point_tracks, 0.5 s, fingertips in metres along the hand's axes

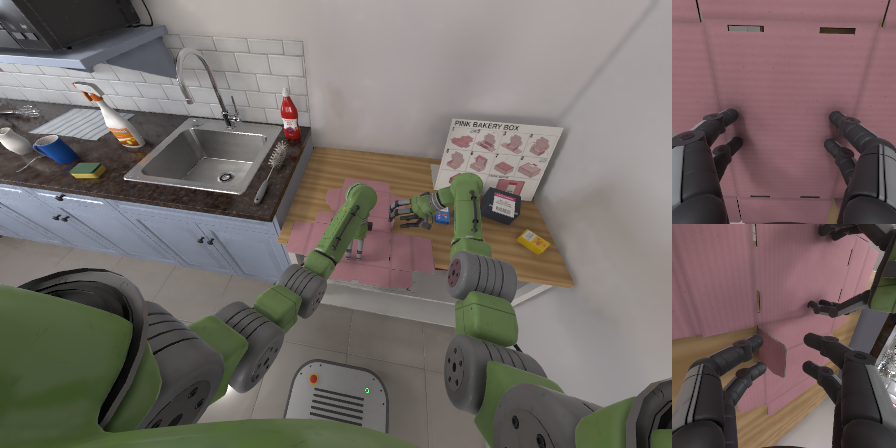R 230 -21 836, -57 32 76, -80 -41 -43, 44, tips 18 -30 146, 18 30 147, -18 30 147, -18 -30 147. L 74 75 851, 1 61 80, 17 -79 60, 101, tips 18 58 147, 18 -59 146, -18 -58 146, -18 58 146. Base. Camera 1540, 0 -60 -80
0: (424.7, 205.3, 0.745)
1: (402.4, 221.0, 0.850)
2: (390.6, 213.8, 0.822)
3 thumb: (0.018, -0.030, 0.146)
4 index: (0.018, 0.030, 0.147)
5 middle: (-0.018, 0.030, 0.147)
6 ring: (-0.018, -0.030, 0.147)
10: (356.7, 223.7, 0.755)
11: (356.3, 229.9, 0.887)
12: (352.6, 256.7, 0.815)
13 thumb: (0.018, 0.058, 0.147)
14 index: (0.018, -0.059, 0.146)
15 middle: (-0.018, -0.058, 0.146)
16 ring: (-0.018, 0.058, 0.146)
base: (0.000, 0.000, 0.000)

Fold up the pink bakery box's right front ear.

0: (442.0, 239.5, 0.691)
1: (413.0, 253.0, 0.788)
2: (402.3, 245.1, 0.756)
3 thumb: (0.018, -0.030, 0.147)
10: (356.3, 225.6, 0.760)
11: (355.6, 233.1, 0.887)
12: (352.4, 256.5, 0.823)
14 index: (0.018, -0.053, 0.148)
15 middle: (-0.018, -0.058, 0.147)
16 ring: (-0.018, 0.055, 0.147)
